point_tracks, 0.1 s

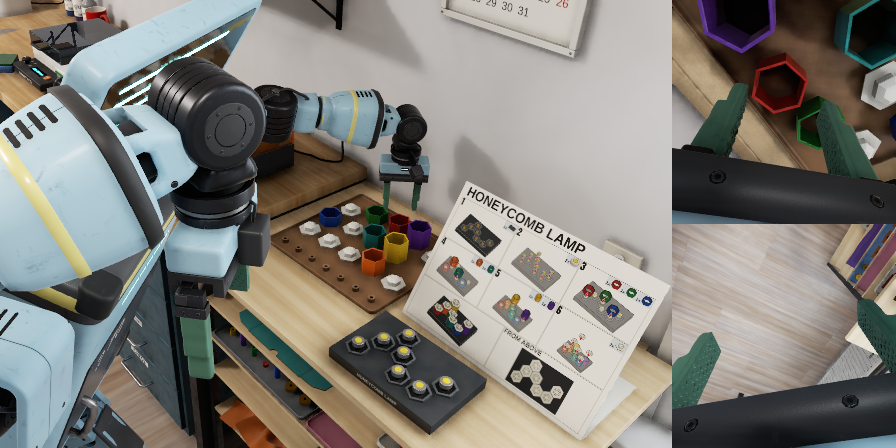R -107 88 631, -4 83 56, 15 -55 83, 110. L 153 -48 1611, -4 83 55, -100 -4 0, 56. Base. Camera 927, 4 -83 -55
0: (212.6, 209.0, 0.565)
1: (198.7, 367.5, 0.578)
2: (239.0, 274.9, 0.685)
10: (404.0, 158.2, 1.544)
11: (383.2, 202.2, 1.610)
12: (415.2, 203.6, 1.611)
base: (0.000, 0.000, 0.000)

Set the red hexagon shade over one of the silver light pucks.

0: (212.1, 209.2, 0.565)
1: (198.1, 367.8, 0.578)
2: (238.5, 275.0, 0.685)
10: (405.3, 158.7, 1.550)
11: (384.6, 202.5, 1.616)
12: (416.4, 203.8, 1.617)
